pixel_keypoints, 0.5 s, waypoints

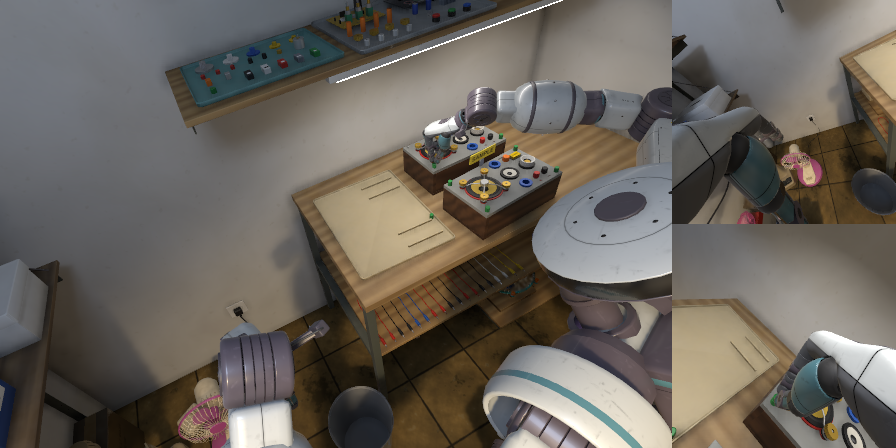R 337 -227 1296, 9 67 74, -71 -47 52, 0, tips 22 49 154, 25 66 155, 9 55 93. L -128 271 696, 16 71 69, 69 43 -59, 119, tips 21 14 152, 30 -130 154, 6 -130 154. Base. Camera 944, -16 -71 -69

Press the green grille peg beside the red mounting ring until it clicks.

R601361511601408509594403512t500509497i502489497m500500495 L409671500 B500500500
